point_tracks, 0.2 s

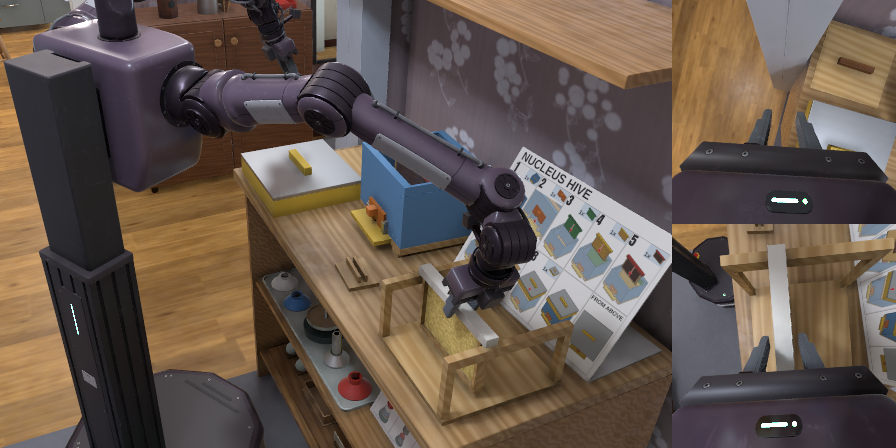R 219 144 1184, -18 56 81, 92 -20 34, 40. L -126 -425 1932, 32 66 68, 57 44 -69, 34. Base. Camera 900, 1 -85 -53
0: (485.4, 271.1, 1.087)
1: (445.7, 309.7, 1.174)
2: (475.4, 301.4, 1.194)
10: (274.5, 37.5, 1.850)
11: (295.5, 76.0, 1.913)
12: (285.6, 70.5, 1.950)
base: (0.000, 0.000, 0.000)

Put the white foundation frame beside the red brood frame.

0: (485.3, 271.2, 1.087)
1: (455.6, 306.9, 1.181)
2: (465.6, 304.1, 1.187)
10: (274.4, 37.5, 1.850)
11: (295.5, 75.9, 1.913)
12: (285.5, 70.5, 1.950)
